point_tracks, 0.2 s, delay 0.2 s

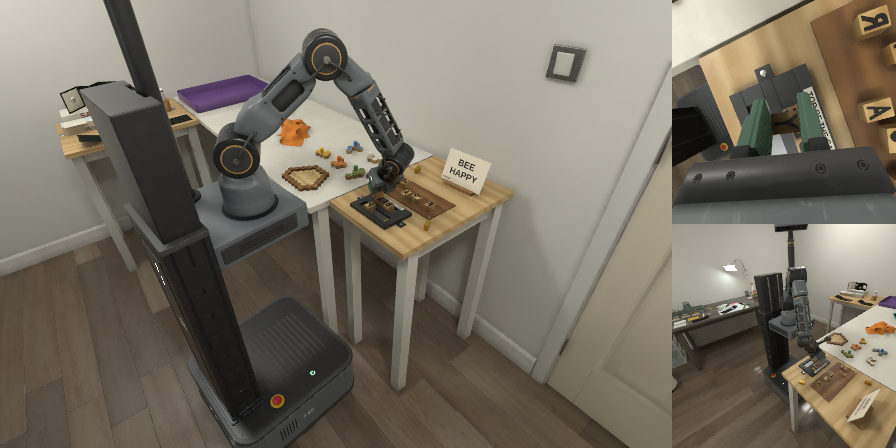R 133 -120 1210, -20 32 92, 92 -25 29, 29. Base. Camera 702, -5 -80 -59
0: (388.8, 168.9, 1.099)
1: (369.5, 187.6, 1.203)
2: (383.0, 184.2, 1.217)
base: (0.000, 0.000, 0.000)

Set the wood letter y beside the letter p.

0: (380.3, 174.2, 1.102)
1: (360.7, 190.0, 1.205)
2: (365.5, 187.9, 1.213)
